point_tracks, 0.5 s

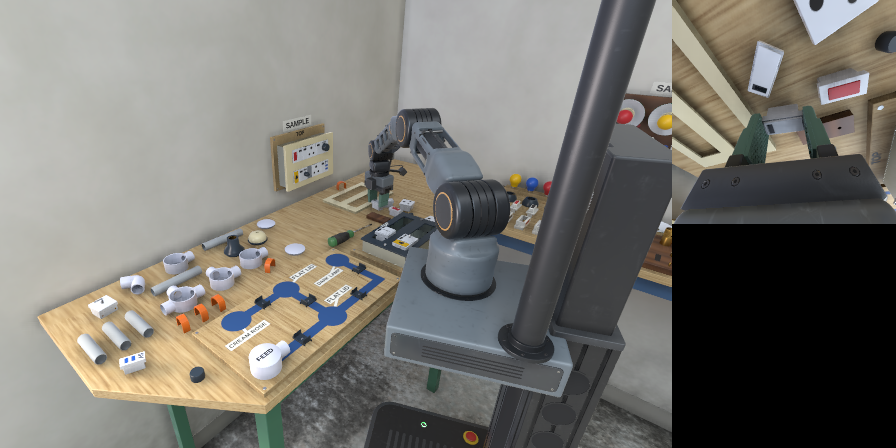R 152 -85 1423, 0 88 47, 61 37 -70, 45. Base. Camera 626, 0 -89 -46
0: (378.5, 168.0, 1.366)
1: (370.9, 196.6, 1.445)
2: (383.1, 202.4, 1.400)
base: (0.000, 0.000, 0.000)

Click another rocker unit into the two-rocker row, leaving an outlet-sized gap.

0: (386.5, 154.9, 1.275)
1: (379.0, 186.8, 1.349)
2: (390.1, 191.3, 1.314)
